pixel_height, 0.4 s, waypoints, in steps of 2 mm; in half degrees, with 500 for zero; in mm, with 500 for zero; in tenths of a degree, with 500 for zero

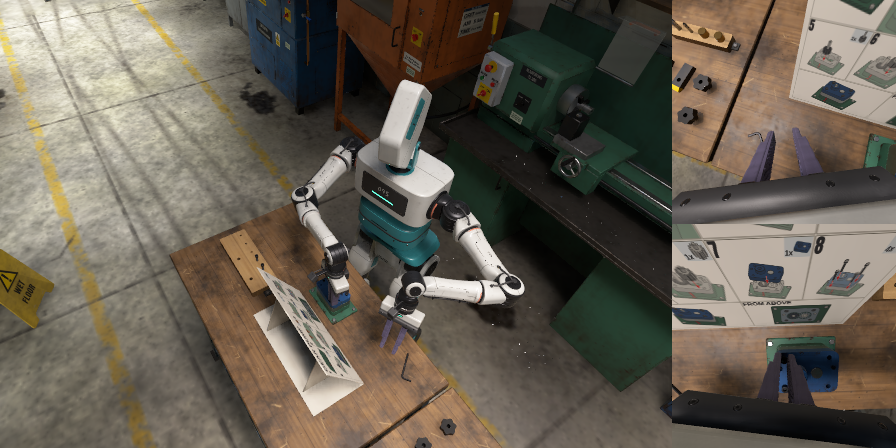R 46 1337 835, 0 100 -1, -39 0 92, 12. L 225 1311 649, -17 94 -29, -86 0 52, 32. Base. Camera 2310, 3 75 66, 100 -4 0

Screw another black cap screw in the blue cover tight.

R332296494501510500515 L388345500500502501500 B500500500
